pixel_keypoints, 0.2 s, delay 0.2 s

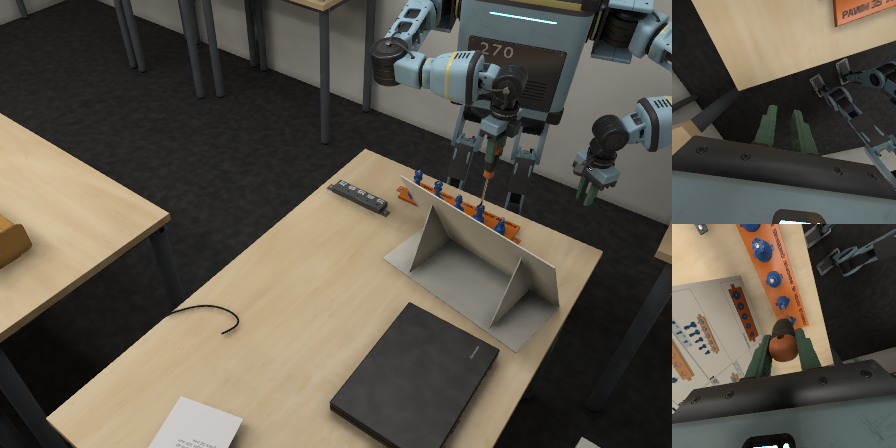R 408 -180 1513, 0 73 68, 70 -49 52, 31. L 669 -71 1579, -1 72 69, -39 -64 66, 21. Base. Camera 1898, 0 -73 -69

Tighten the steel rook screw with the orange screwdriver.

R665333502657396506654389498 L760406500741452500751466500 B500500500
